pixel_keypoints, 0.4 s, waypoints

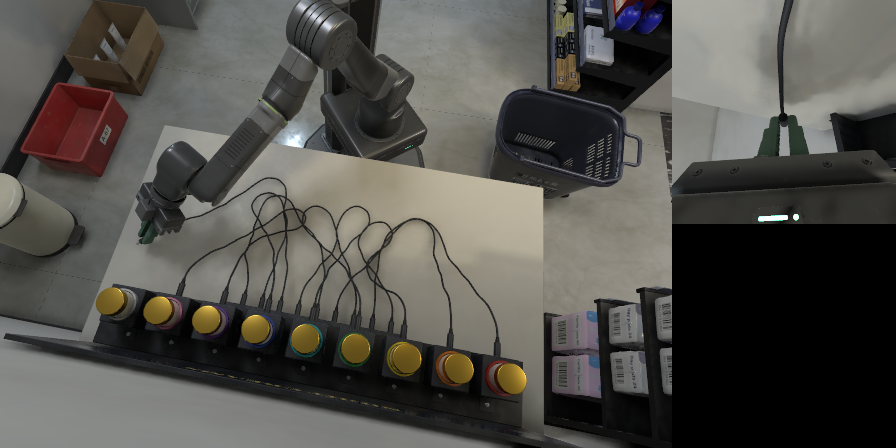R -431 26 881, -58 64 51, 59 76 -27, 10. Base. Camera 882, 1 -35 -94

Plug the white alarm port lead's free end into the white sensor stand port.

R315448395305522389313528395 B500500500
